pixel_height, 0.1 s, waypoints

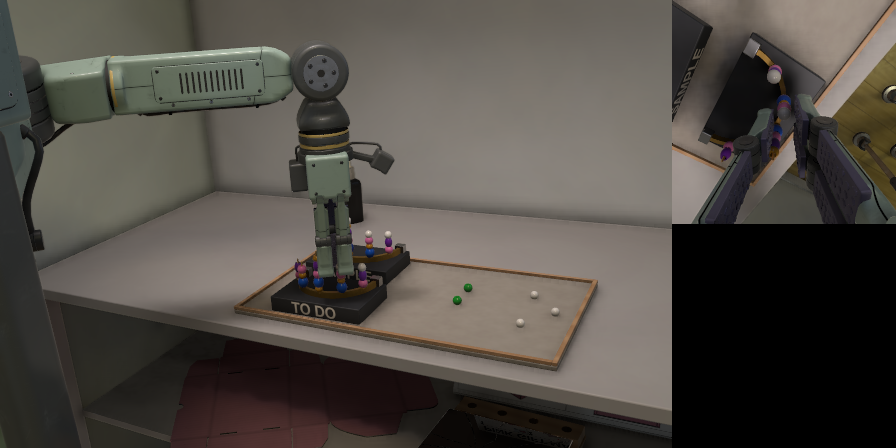R -30 346 893, 0 100 0, 7 0 -100, 17. Base. Camera 431, -3 32 95, 100 8 0

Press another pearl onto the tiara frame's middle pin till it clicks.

R333258084500501500501 B500500500
